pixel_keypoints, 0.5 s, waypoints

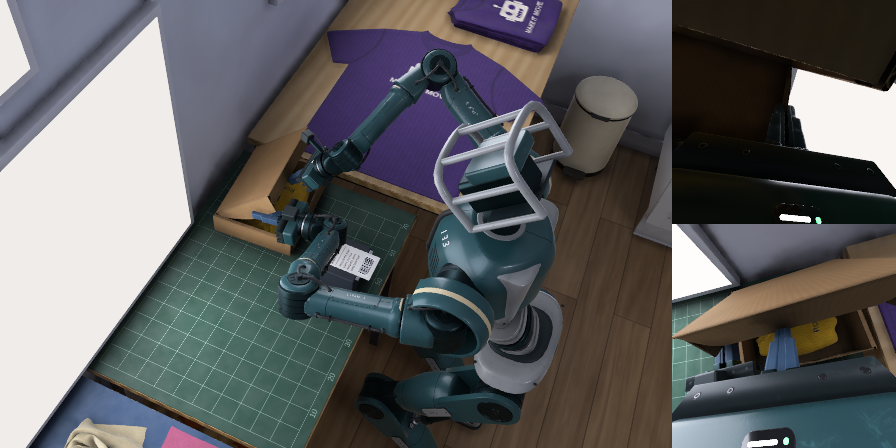R -110 -115 1859, -65 22 73, 40 -71 57, 0. L -199 -27 1843, -94 -23 26, -34 76 -55, 2. Base. Camera 1579, 6 -61 -79

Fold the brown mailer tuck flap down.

R494415494462439493466428496 L466501501421487502423481499 B500500500
